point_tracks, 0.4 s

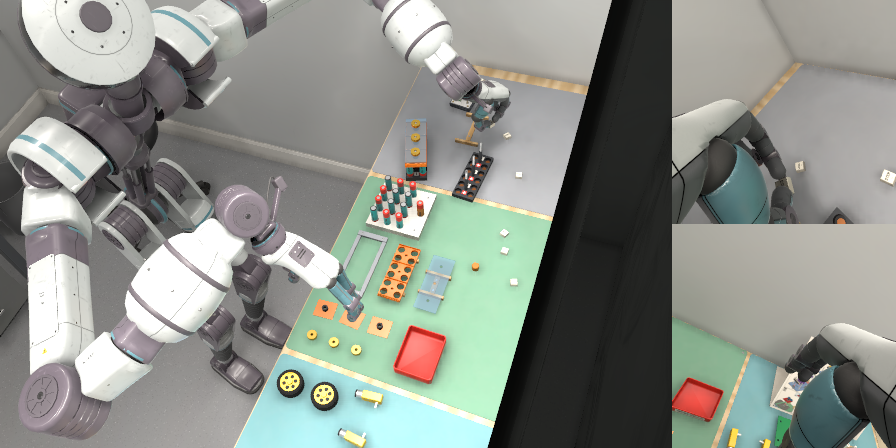R -23 130 1322, 14 56 81, 83 38 -40, 119, tips 21 -14 152, 30 130 154, 6 130 155. L 419 -274 1874, 10 60 79, -74 57 -34, 2, tips 24 -42 133, 27 -74 135, 9 -55 79. Base. Camera 1558, -14 -56 -82
0: (312.7, 258.4, 1.224)
1: (293.8, 276.1, 1.350)
2: (353.5, 306.4, 1.294)
3: (0.021, -0.014, 0.152)
4: (0.030, 0.130, 0.154)
5: (0.006, 0.130, 0.155)
10: (492.4, 89.2, 1.779)
11: (486.0, 124.6, 1.870)
12: (491.5, 120.3, 1.878)
13: (0.024, -0.042, 0.133)
14: (0.027, -0.074, 0.135)
15: (0.009, -0.055, 0.079)
base: (0.000, 0.000, 0.000)

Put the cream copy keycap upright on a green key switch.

0: (312.9, 258.5, 1.224)
1: (293.9, 276.2, 1.350)
2: (353.7, 306.5, 1.294)
10: (480.6, 65.1, 1.844)
11: (475.8, 100.6, 1.934)
12: (479.5, 96.5, 1.943)
13: (0.025, -0.049, 0.130)
14: (0.028, -0.067, 0.132)
